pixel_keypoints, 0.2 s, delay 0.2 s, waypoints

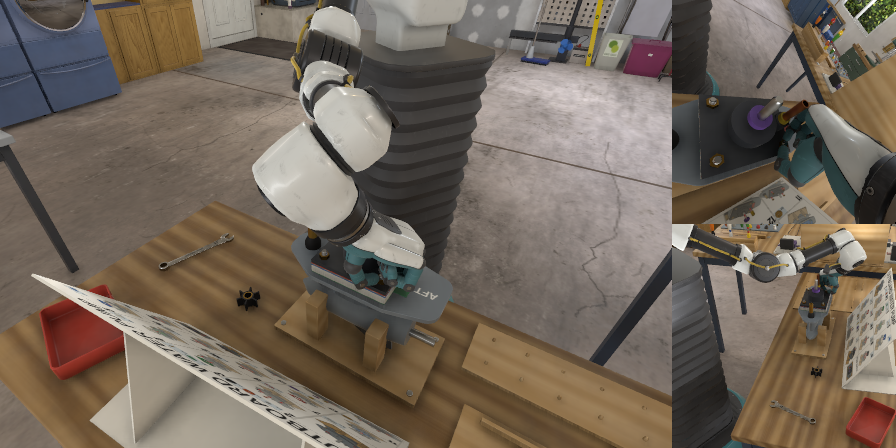R 61 82 502, -1 80 60, 95 -18 25, 1, tips 17 36 106, 18 60 107, 7 43 68, -10 40 61, -21 39 55. Base. Camera 562, 1 -79 -61

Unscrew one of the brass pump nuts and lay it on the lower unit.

R553482502535592503553589500t500497501i500503500m500500501r500500501l500500501 B500500500
